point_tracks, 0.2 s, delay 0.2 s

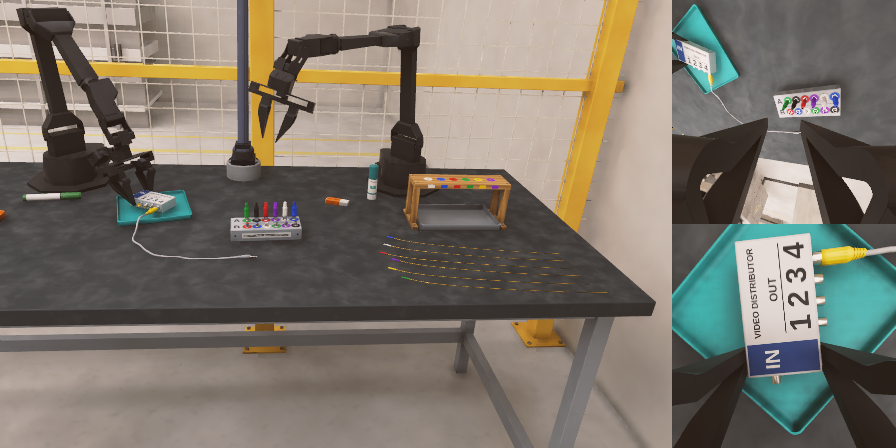R -496 -67 1357, 24 93 29, -42 37 -83, 55. L -150 -203 1227, -33 93 18, 94 33 1, 29. Camera 553, 5 -91 -42
0: (122.6, 150.8, 1.322)
1: (149.7, 191.8, 1.388)
2: (128.5, 201.5, 1.326)
10: (285.7, 83.4, 1.205)
11: (279.7, 138.0, 1.227)
12: (259.2, 130.8, 1.226)

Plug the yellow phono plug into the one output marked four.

0: (122.7, 152.1, 1.323)
1: (148.4, 193.6, 1.385)
2: (130.1, 202.0, 1.332)
10: (285.7, 83.4, 1.205)
11: (279.7, 138.0, 1.227)
12: (259.3, 130.9, 1.226)
